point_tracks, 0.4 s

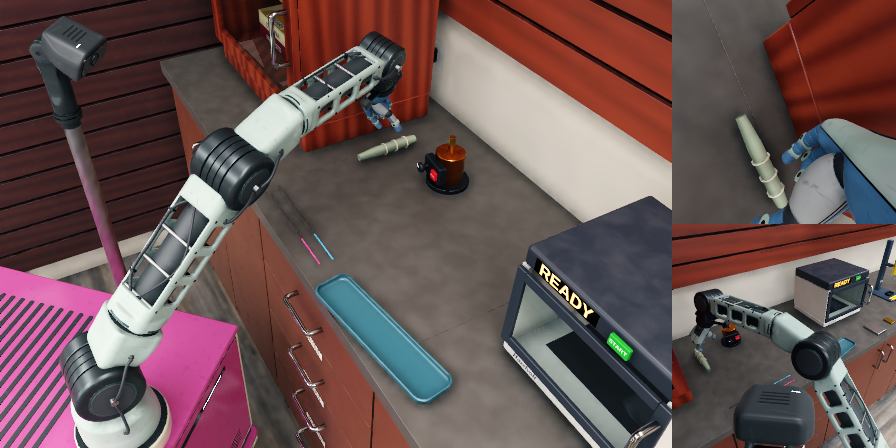R 119 -226 1525, 51 67 53, -56 -21 80, 38, tips 12 5 105, 12 74 106, 6 36 62, -8 34 55, -18 32 50. Camera 1856, -1 -74 -67
0: (360.9, 84.1, 1.461)
1: (394.4, 126.1, 1.502)
2: (378.8, 123.9, 1.548)
3: (0.012, 0.005, 0.105)
4: (0.012, 0.074, 0.106)
5: (0.006, 0.036, 0.062)
6: (-0.008, 0.034, 0.055)
7: (-0.018, 0.032, 0.050)

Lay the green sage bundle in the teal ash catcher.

0: (373.0, 81.0, 1.458)
1: (391.5, 127.4, 1.525)
2: (377.7, 116.6, 1.564)
4: (0.012, 0.073, 0.106)
6: (-0.009, 0.034, 0.055)
